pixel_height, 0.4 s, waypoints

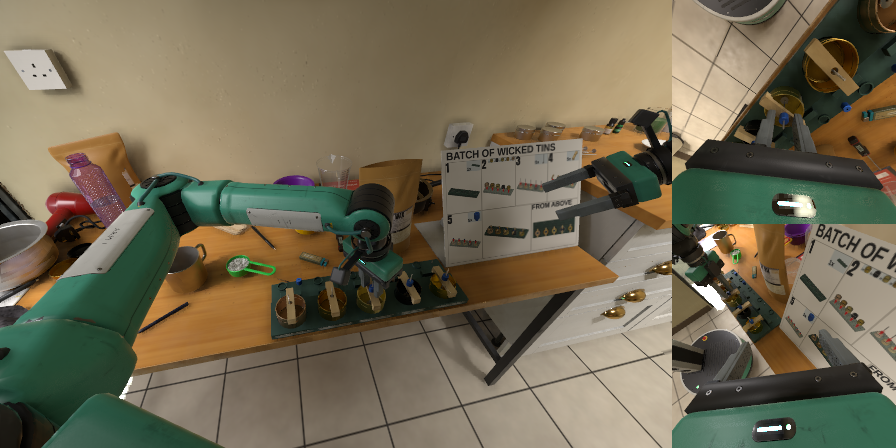R 448 284 443, -72 64 27, 35 0 94, 100. L 76 443 350, 10 99 9, -66 0 75, 26. Base. Head 18 38. Camera 517, 0 62 79, 100 0 0

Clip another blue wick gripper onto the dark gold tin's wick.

R556198233 L372283082500500500496 B500500500 E499500
